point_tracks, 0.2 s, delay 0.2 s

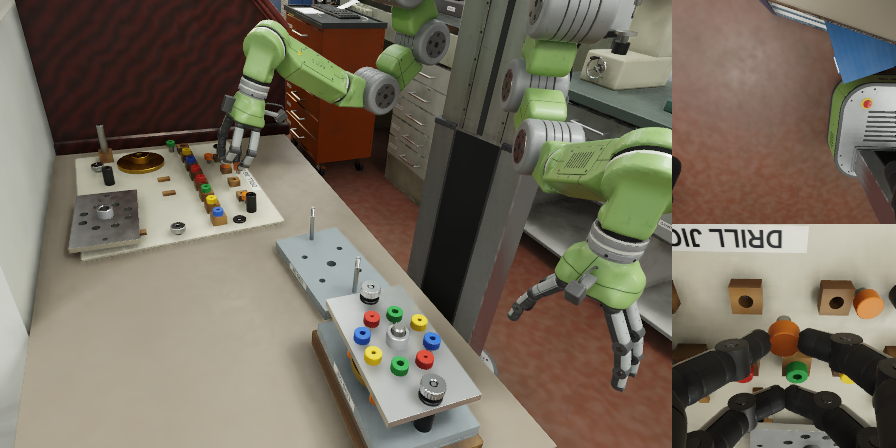R -228 -138 1007, -36 86 36, 48 50 -72, 13, tips 18 -14 146, 18 15 146, -18 6 143, -18 -5 143. L 319 156 630, -7 84 54, -64 -45 63, 126, tips 18 74 147, 18 -74 147, -18 -74 147, -18 74 147. Base. Camera 520, 7 -84 -53
0: (246.6, 107.4, 0.964)
1: (227.8, 156.7, 1.019)
2: (232.7, 162.9, 0.995)
3: (0.018, -0.014, 0.146)
4: (0.018, 0.015, 0.146)
5: (-0.018, 0.006, 0.143)
6: (-0.018, -0.005, 0.143)
10: (602.1, 267.9, 0.566)
11: (521.4, 307.2, 0.676)
12: (624.1, 372.4, 0.585)
13: (0.018, 0.074, 0.147)
14: (0.018, -0.074, 0.147)
15: (-0.018, -0.074, 0.147)
16: (-0.018, 0.074, 0.147)
base: (0.000, 0.000, 0.000)

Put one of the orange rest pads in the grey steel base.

0: (266.6, 116.8, 0.895)
1: (246.7, 171.8, 0.939)
2: (251.5, 175.8, 0.926)
3: (0.018, 0.000, 0.139)
4: (0.018, -0.008, 0.135)
5: (-0.018, -0.007, 0.136)
6: (-0.018, 0.007, 0.136)
10: (602.3, 268.6, 0.566)
11: (521.5, 307.6, 0.676)
12: (624.1, 373.0, 0.585)
